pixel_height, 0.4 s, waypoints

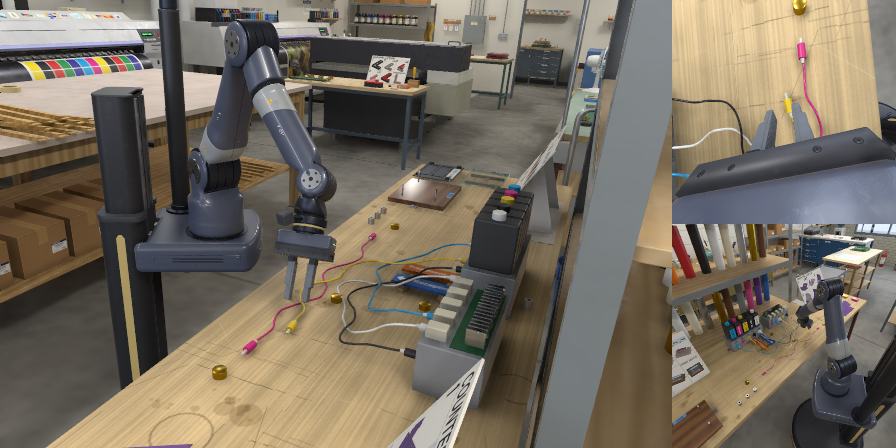R -55 515 926, -13 87 -47, -96 1 27, 24. Base. Camera 585, 1 37 93, 100 -4 0

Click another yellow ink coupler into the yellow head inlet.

R292303056500502501500 B500500500
